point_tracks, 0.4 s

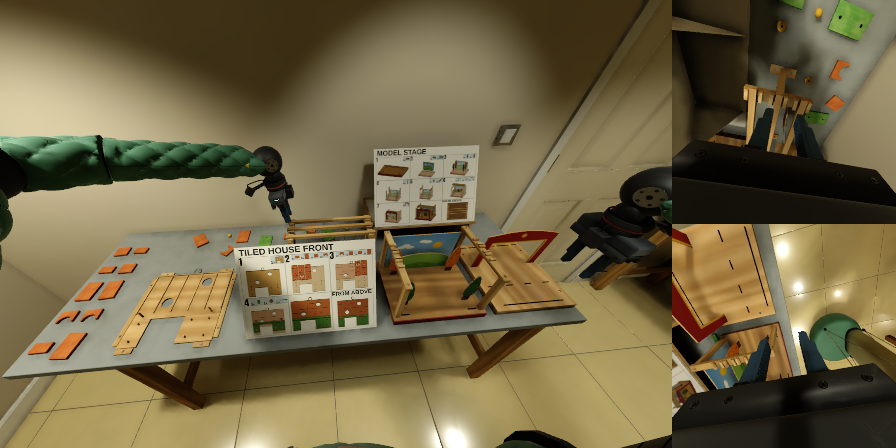R 582 99 540, 0 76 65, 9 65 -75, 40. L -171 -29 798, 16 74 65, -9 -64 76, 30. Base. Camera 721, 0 -76 -65
0: (617.4, 227.1, 0.461)
1: (565.5, 254.8, 0.562)
2: (588.1, 274.5, 0.517)
10: (275.9, 186.1, 0.720)
11: (287.5, 210.5, 0.817)
12: (286.4, 219.2, 0.779)
base: (0.000, 0.000, 0.000)

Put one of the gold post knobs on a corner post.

0: (617.2, 227.1, 0.462)
1: (565.5, 254.7, 0.563)
2: (588.0, 274.4, 0.517)
10: (258.3, 200.4, 0.776)
11: (269.2, 221.9, 0.873)
12: (267.4, 230.5, 0.835)
